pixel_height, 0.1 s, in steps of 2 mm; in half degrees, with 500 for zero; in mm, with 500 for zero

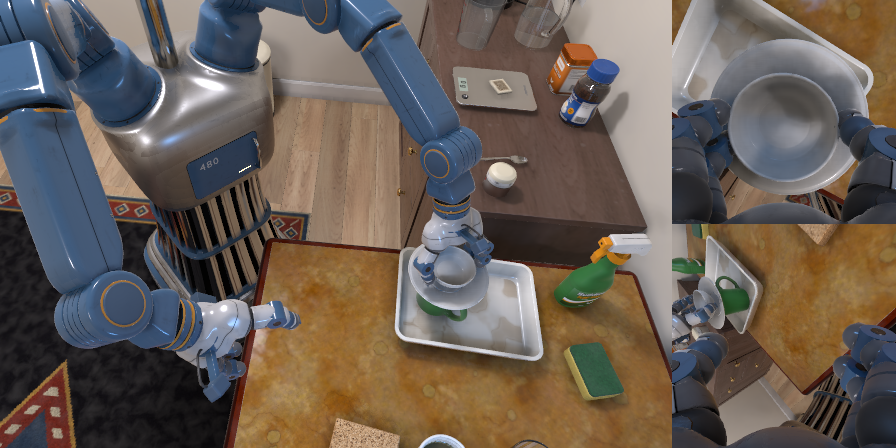R -75 596 225, 63 76 16, -71 65 -27, 87, tips 0 -55 116, 15 54 118, -16 54 117. L 248 672 403, 21 92 -34, -90 4 -44, 76, tips 0 50 116, 15 -49 118, -16 -49 118. Camera 1568, 5 81 58, 100 -6 0

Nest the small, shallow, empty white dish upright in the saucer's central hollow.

R256339486500500500501t500500500i500500500m500500500 L450263448500500500485t500494500i500506500m500505500
